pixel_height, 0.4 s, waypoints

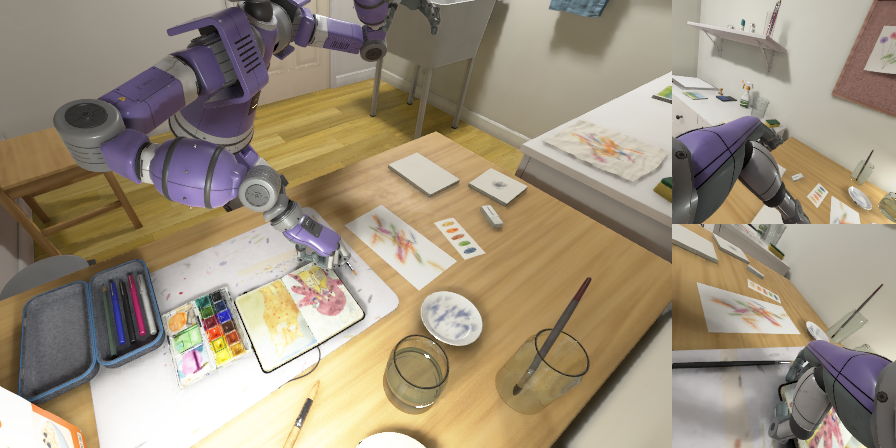R -21 559 441, 2 100 -7, 97 -4 -24, 19, tips 17 22 106, 17 69 107, 7 43 71, -10 41 63. L 182 210 905, -1 60 -80, -99 11 10, 96, tips 15 12 123, 21 -106 124, 4 -106 125, -13 -107 122. Camera 567, 1 70 71, 100 -1 0

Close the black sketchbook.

R322264014492501498498t500501500i500498500m500500500r500500500 L409024357
